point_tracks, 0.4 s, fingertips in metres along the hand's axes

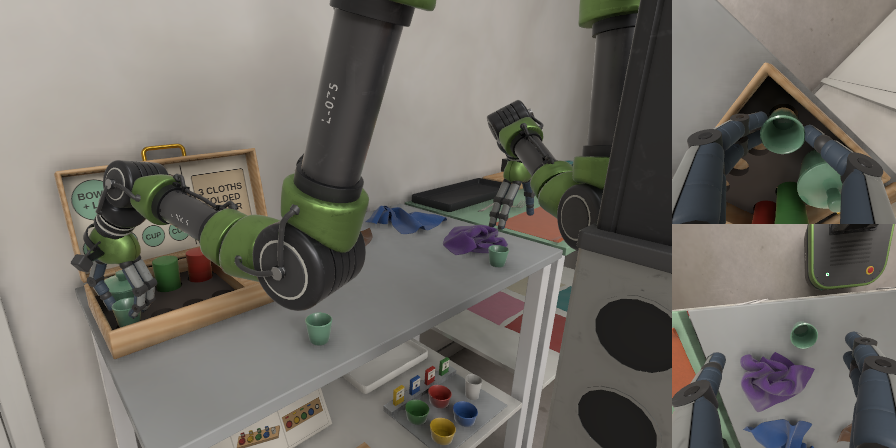R 430 -20 1023, 1 95 32, -79 21 -58, 126, tips 0 -75 146, 12 74 147, -12 74 147. L -377 143 758, 1 94 33, -96 -8 25, 39, tips 0 28 146, 12 -26 147, -12 -28 147. Base. Camera 1290, -1 -95 -32
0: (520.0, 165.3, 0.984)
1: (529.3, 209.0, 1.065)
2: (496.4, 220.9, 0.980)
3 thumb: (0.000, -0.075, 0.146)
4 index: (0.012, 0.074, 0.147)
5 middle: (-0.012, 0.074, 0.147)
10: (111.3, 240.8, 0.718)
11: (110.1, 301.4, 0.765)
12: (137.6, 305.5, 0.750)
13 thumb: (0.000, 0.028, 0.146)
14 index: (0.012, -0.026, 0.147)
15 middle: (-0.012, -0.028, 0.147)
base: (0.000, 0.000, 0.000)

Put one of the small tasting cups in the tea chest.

0: (519.9, 165.3, 0.984)
1: (529.2, 209.0, 1.065)
2: (496.4, 220.8, 0.980)
10: (112.3, 247.2, 0.722)
11: (114.6, 307.6, 0.767)
12: (134.7, 310.7, 0.756)
13 thumb: (0.000, 0.022, 0.144)
14 index: (0.012, -0.022, 0.146)
15 middle: (-0.012, -0.021, 0.146)
